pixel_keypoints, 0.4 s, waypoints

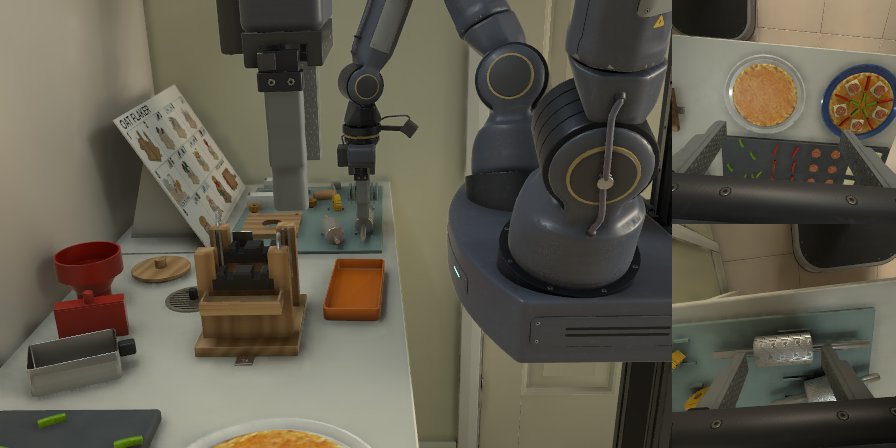R 52 -36 1282, 4 94 34, -7 35 -94, 71. L -25 -41 475, 4 94 34, -4 34 -94, 110. Base. Camera 1304, -4 -94 -34

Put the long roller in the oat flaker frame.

R525386503527467503526492503 L453141501453452500471377500 B500500500
